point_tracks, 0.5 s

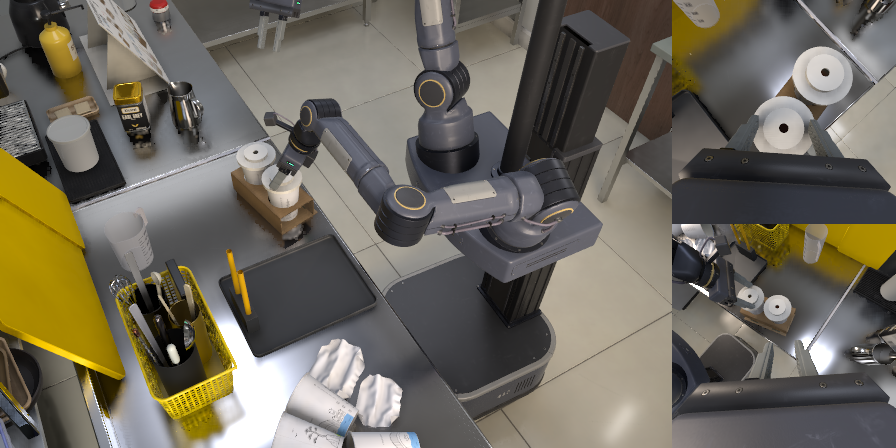R -159 -425 1539, -19 93 31, -93 -27 26, 30. L -130 -121 1529, -44 48 76, 29 -72 63, 71. Base. Camera 2009, -2 -66 -75
0: (276.4, -8.5, 1.503)
1: (277.6, 46.2, 1.533)
2: (258.7, 41.9, 1.546)
10: (300.2, 142.5, 1.438)
11: (286.4, 158.9, 1.558)
12: (273.0, 185.0, 1.501)
base: (0.000, 0.000, 0.000)

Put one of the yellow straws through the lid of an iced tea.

0: (276.4, -8.5, 1.503)
1: (277.6, 46.3, 1.533)
2: (258.7, 42.0, 1.546)
10: (304.9, 132.3, 1.395)
11: (287.0, 156.4, 1.501)
12: (280.1, 171.6, 1.468)
base: (0.000, 0.000, 0.001)
